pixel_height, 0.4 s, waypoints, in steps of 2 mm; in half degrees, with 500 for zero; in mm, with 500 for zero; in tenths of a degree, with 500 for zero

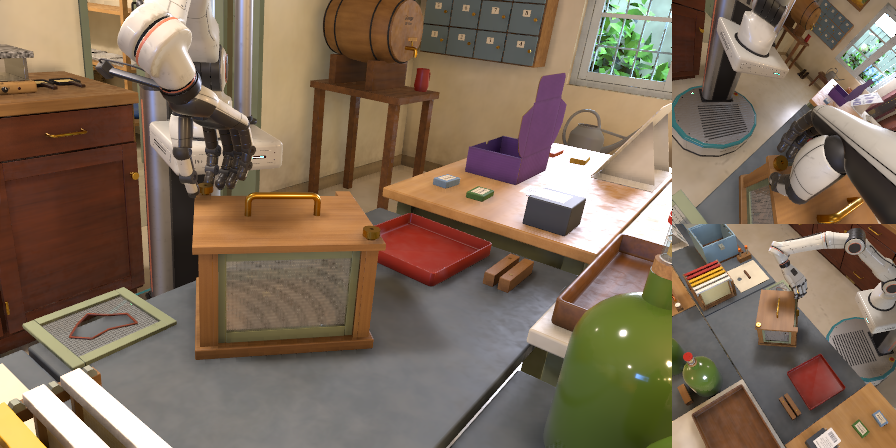R -218 335 973, 2 100 1, 38 -1 92, 40, tips 21 36 176, 30 97 178, 5 97 178, -18 97 173, -39 100 155. Base. Camera 1282, 3 38 92, 100 -8 0

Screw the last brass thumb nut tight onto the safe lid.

R202181474500465500502t500499500i500501500m501502500r500502500l500502500 B500500500
